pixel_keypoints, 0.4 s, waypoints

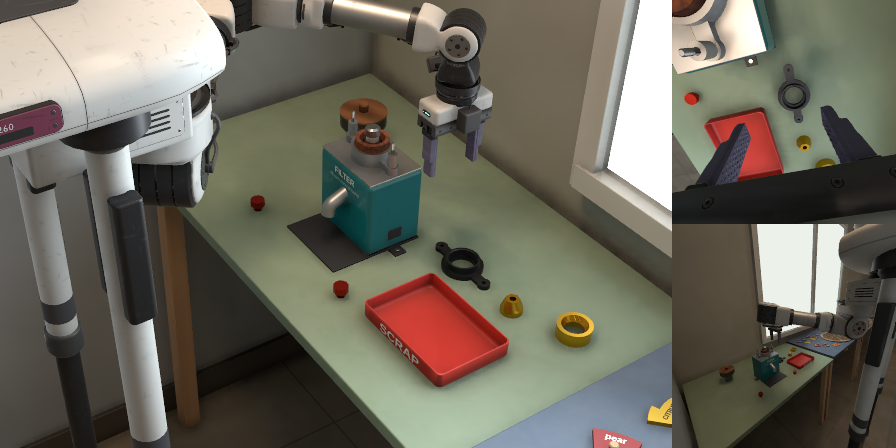R 185 -103 1800, -1 79 61, 84 -32 44, 74. Base. Camera 1212, 2 -79 -61

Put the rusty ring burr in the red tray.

R566242511539353511585329511 B500500500
